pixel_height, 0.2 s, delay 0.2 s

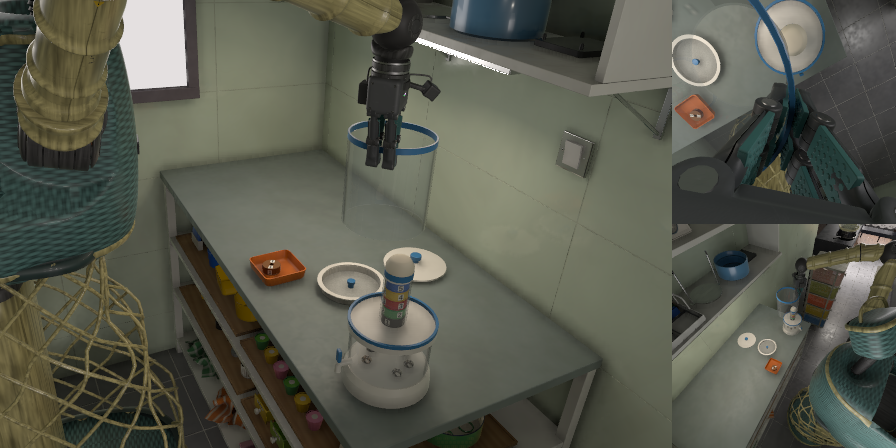R 107 390 1003, 0 100 0, -31 0 -95, 6. Base. Camera 884, 3 47 88, 100 -7 0

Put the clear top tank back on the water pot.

R397175489502500500494 B500500500
